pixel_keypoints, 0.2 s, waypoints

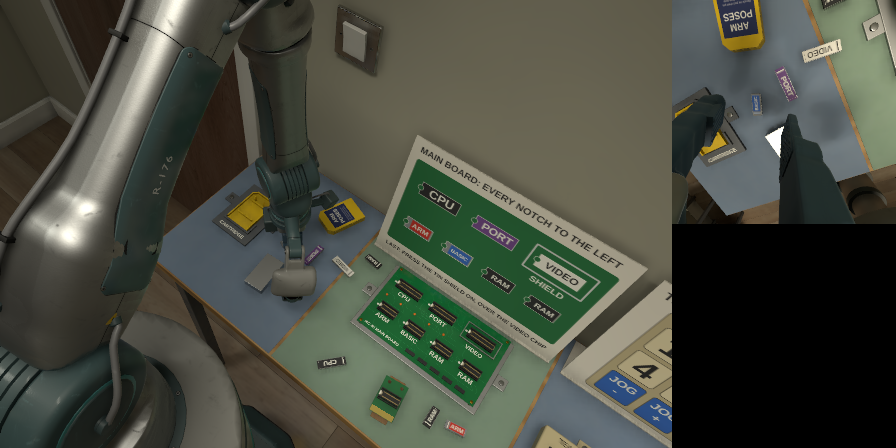R -83 44 926, -5 47 88, 14 88 -46, 66. Camera 868, 7 -55 -83

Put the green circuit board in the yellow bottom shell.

R468514479468527482462585484
